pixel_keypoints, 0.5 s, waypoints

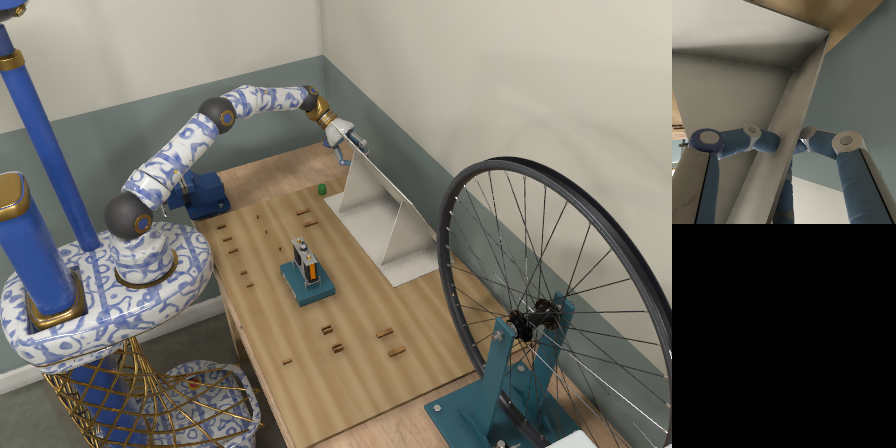R 88 -190 1730, 69 72 6, 72 -69 -2, 0, tips 0 -13 132, 5 2 132, -5 2 132. Base. Camera 1140, -4 -75 -66

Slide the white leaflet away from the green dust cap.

R505361484530410484537400483t500511493i484492487m516492487
